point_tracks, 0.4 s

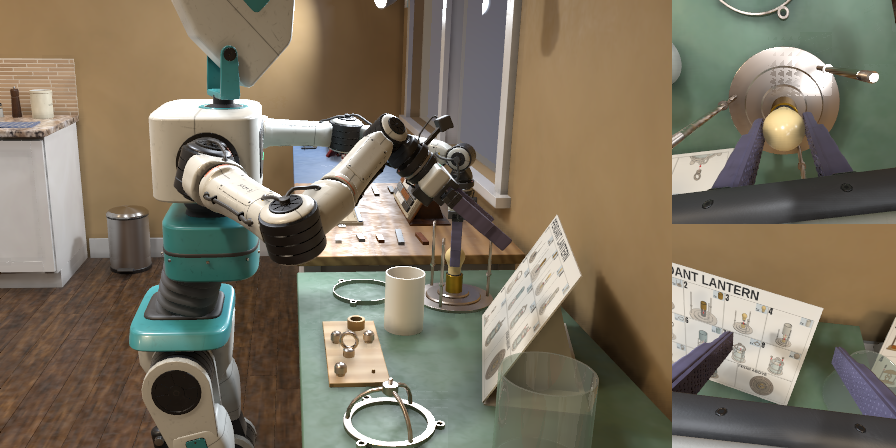R 281 10 1294, 76 62 18, 1 27 -96, 128. L 300 86 1825, -1 96 27, 17 -26 95, 49. Base. Camera 682, 1 -96 -27
0: (442.9, 186.2, 1.272)
1: (483.5, 217.7, 1.366)
2: (501.7, 240.9, 1.223)
10: (456.9, 211.2, 1.793)
11: (454.3, 253.1, 1.858)
12: (453.9, 261.5, 1.793)
base: (0.000, 0.000, 0.000)

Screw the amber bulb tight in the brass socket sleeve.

10: (456.9, 211.2, 1.793)
11: (454.7, 252.5, 1.862)
12: (453.6, 262.2, 1.788)
